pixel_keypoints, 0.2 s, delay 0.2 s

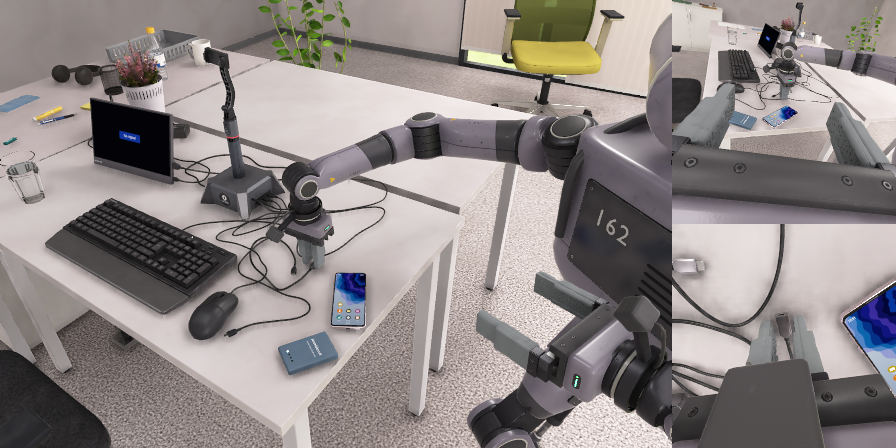R -49 77 1158, 9 77 64, 84 29 -46, 21. L 212 94 615, -59 -39 71, 81 -38 46, 94. Camera 752, -3 -82 -58

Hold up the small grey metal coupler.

R473488511472547510487556511 L777707500
